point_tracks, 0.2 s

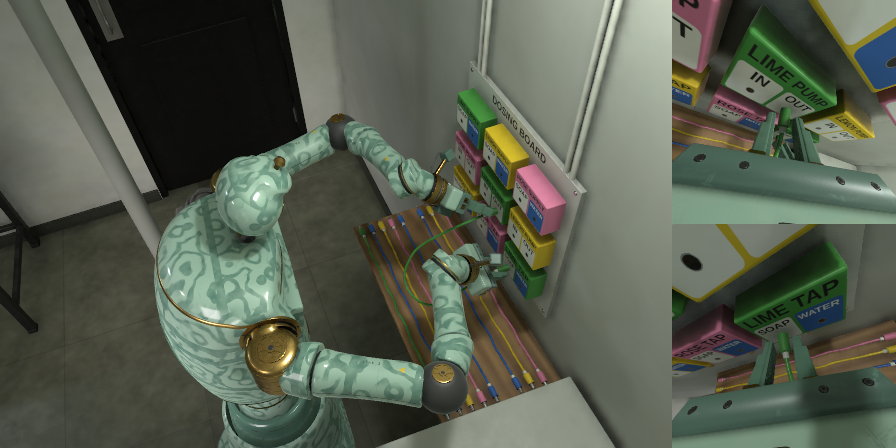R 387 107 1422, 75 4 66, 32 86 -41, 24. L 344 -34 1393, 90 32 30, 21 28 -93, 24. Camera 1423, -11 -64 -76
0: (467.1, 268.5, 1.343)
1: (493.7, 259.7, 1.431)
2: (501.7, 276.2, 1.413)
10: (439.2, 191.1, 1.356)
11: (487.1, 211.1, 1.372)
12: (478.6, 206.1, 1.413)

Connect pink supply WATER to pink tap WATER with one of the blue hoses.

0: (458.2, 266.6, 1.326)
1: (487.3, 259.7, 1.411)
2: (494.3, 276.7, 1.393)
10: (428.7, 186.8, 1.347)
11: (476.6, 205.4, 1.369)
12: (467.4, 200.6, 1.410)
